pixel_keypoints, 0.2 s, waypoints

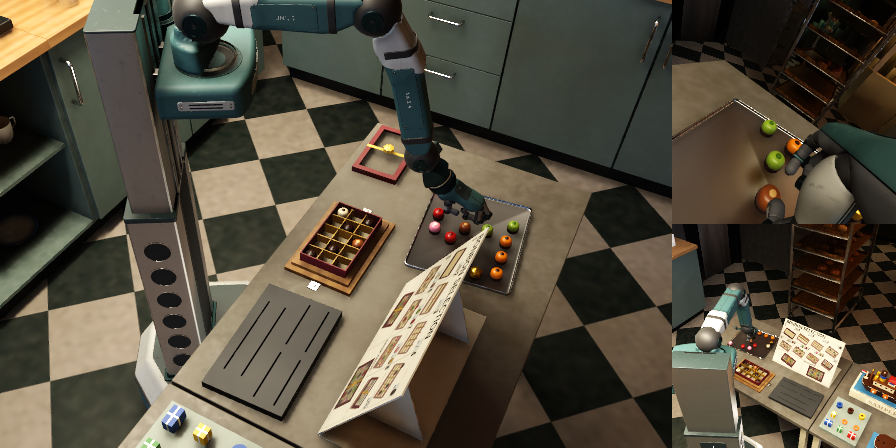R 310 -12 1678, 6 56 83, 92 30 -27, 19, tips 17 23 106, 17 71 108, 6 43 74. Base. Camera 1231, 2 -70 -71

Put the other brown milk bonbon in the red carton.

R632456509618496509636505508t500500500i500500500m500500500 B500500500
